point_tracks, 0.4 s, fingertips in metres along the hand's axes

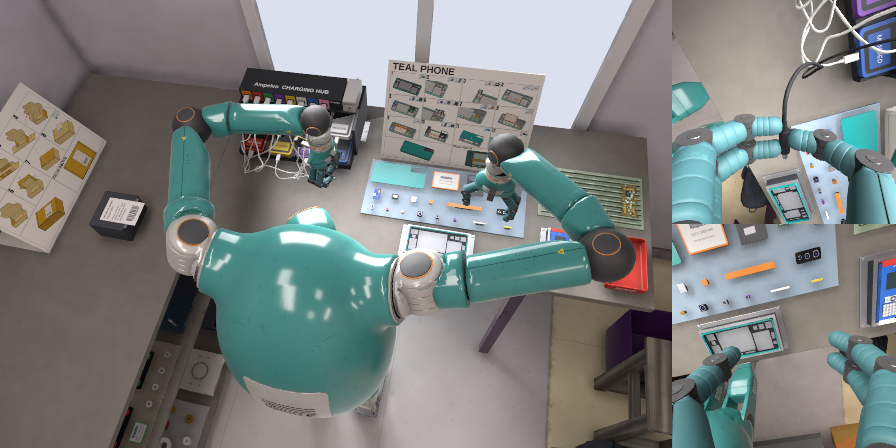R 376 -42 1295, 9 47 88, 92 30 -26, 85, tips 0 -51 146, 12 50 147, -12 50 147. L -21 -128 1421, 11 48 87, 55 -76 35, 4, tips 0 11 129, 12 -9 130, -12 -9 130. Base. Camera 1348, -9 -47 -88
0: (495.0, 179.6, 1.190)
1: (465.7, 200.0, 1.308)
2: (507.6, 212.4, 1.281)
3 thumb: (0.000, -0.051, 0.146)
4 index: (0.012, 0.050, 0.147)
5 middle: (-0.012, 0.050, 0.147)
10: (321.2, 149.4, 1.317)
11: (329.6, 172.9, 1.425)
12: (324.8, 179.2, 1.417)
13 thumb: (0.000, 0.011, 0.129)
14 index: (0.012, -0.009, 0.130)
15 middle: (-0.012, -0.009, 0.130)
base: (0.000, 0.000, 0.000)

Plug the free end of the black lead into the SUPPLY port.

0: (495.0, 179.6, 1.190)
1: (465.8, 200.0, 1.308)
2: (507.3, 212.3, 1.282)
3 thumb: (0.000, -0.051, 0.145)
10: (326.8, 131.6, 1.329)
11: (332.7, 155.5, 1.440)
12: (333.1, 161.5, 1.430)
13 thumb: (0.000, 0.005, 0.125)
14 index: (0.012, -0.004, 0.127)
15 middle: (-0.012, -0.004, 0.128)
